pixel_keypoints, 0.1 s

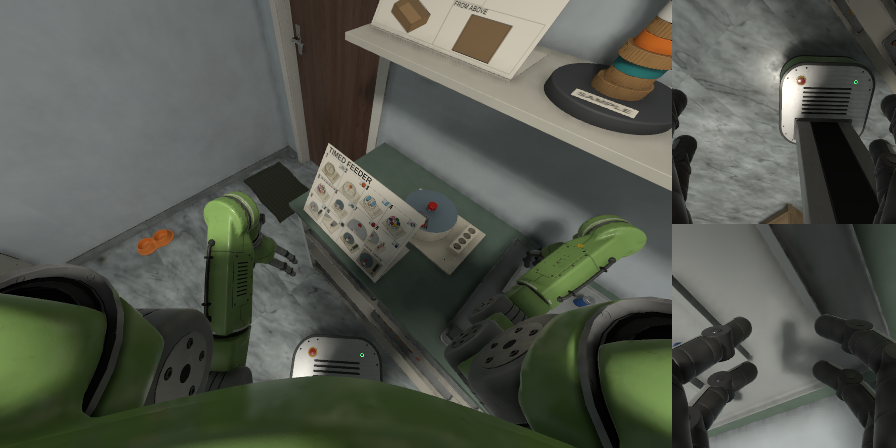R 639 151 702, 17 49 85, -20 -83 52, 42, tips 18 -29 146, 18 29 147, -18 29 146, -18 -28 146. L -195 117 635, 0 53 85, 100 5 -3, 126, tips 18 74 147, 18 -74 147, -18 -74 147, -18 74 147. Base. Camera 781, 0 -53 -85

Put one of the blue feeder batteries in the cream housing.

R749573470729606472710573479t500499500i500500500m500500500r500500500 L418532500 B500500500
